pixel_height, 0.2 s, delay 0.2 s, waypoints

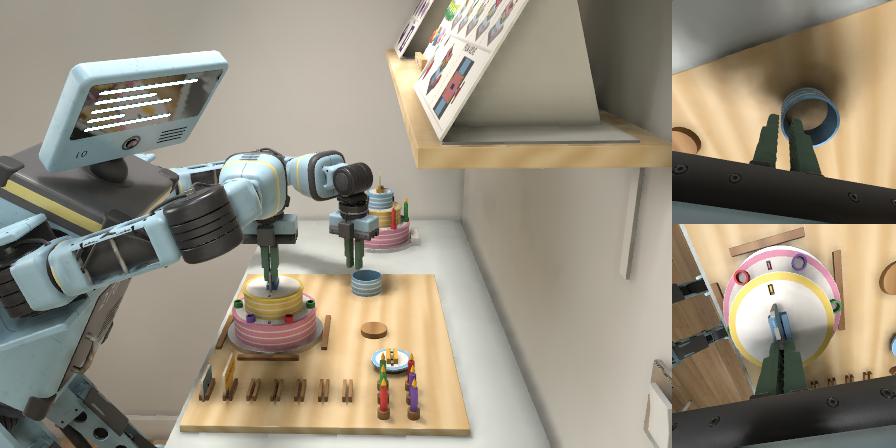R -142 518 1223, 0 100 0, 100 0 -5, 3. L 32 596 1465, 1 100 0, 84 0 -54, 14. Base. Camera 676, -1 32 95, 100 2 0

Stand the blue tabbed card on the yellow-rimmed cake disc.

R270273157500500500516 L353262081500500500500 B500500499
